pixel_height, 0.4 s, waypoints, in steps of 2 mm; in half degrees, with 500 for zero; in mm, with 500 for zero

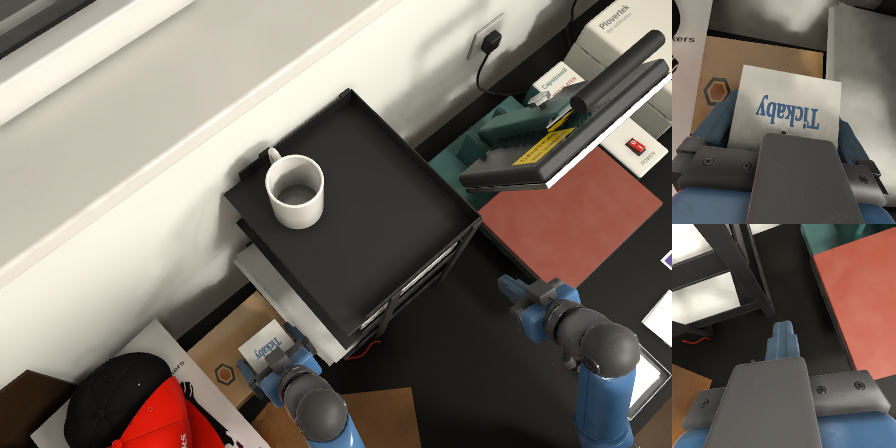R 297 975 255, -38 71 60, 84 0 54, 0. L -119 1069 161, -45 71 54, 77 0 64, 94. Camera 1891, 0 94 35, 100 0 0

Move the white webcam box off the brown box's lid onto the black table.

R506284458 L267348411500500500497
